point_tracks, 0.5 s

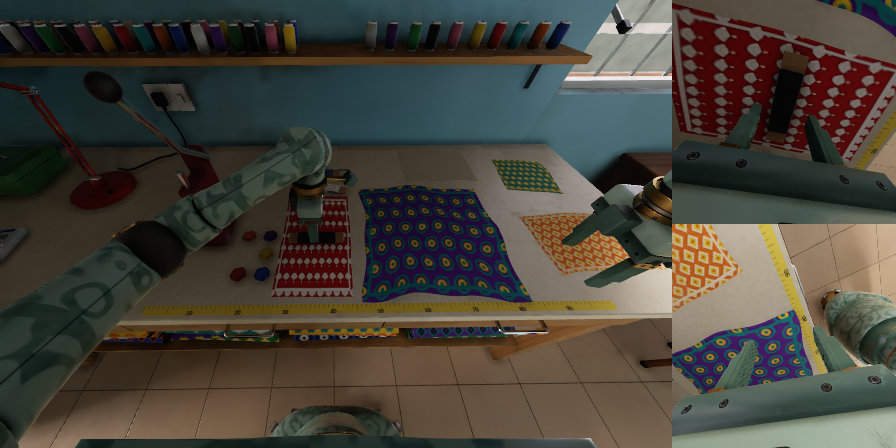R 427 60 385, 0 64 77, -18 76 -63, 72. L -52 7 550, 0 64 77, 1 77 -64, 57. Base. Head 0 50. Camera 619, 0 -64 -77
0: (662.2, 210.7, 0.293)
1: (570.6, 236.8, 0.414)
2: (598.7, 283.0, 0.356)
10: (309.5, 188.9, 0.458)
11: (313.0, 238.6, 0.525)
12: (314.6, 214.3, 0.574)
base: (0.000, 0.000, 0.000)
head: (-0.001, 0.873)

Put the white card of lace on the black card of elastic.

0: (662.1, 210.7, 0.293)
1: (570.6, 236.8, 0.414)
2: (598.6, 282.9, 0.356)
10: (308.7, 180.0, 0.440)
11: (312.5, 232.6, 0.508)
12: (314.2, 208.2, 0.557)
